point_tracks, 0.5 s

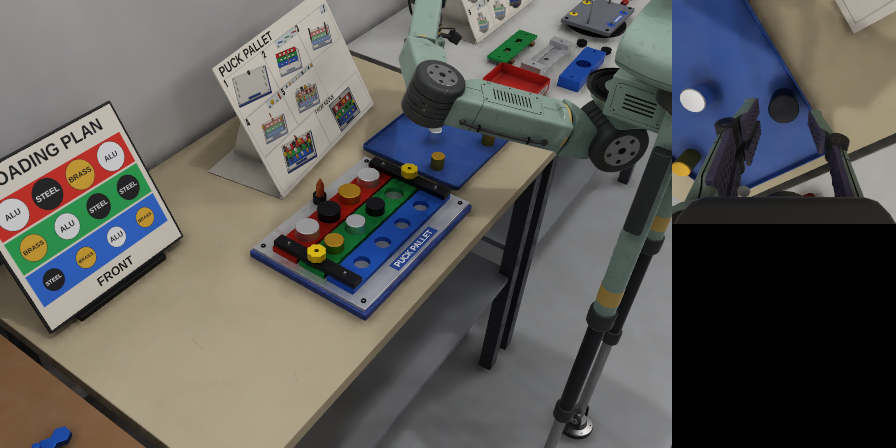R 200 -312 1744, -1 75 66, -34 -62 70, 52. Base. Camera 985, 1 -75 -66
0: (424.7, 43.4, 1.665)
1: (426.7, 97.6, 1.719)
2: (413.7, 82.5, 1.769)
base: (0.000, 0.000, 0.000)

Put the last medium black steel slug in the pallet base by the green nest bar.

0: (423.3, 56.9, 1.687)
1: (425.4, 110.0, 1.741)
2: (412.5, 94.7, 1.791)
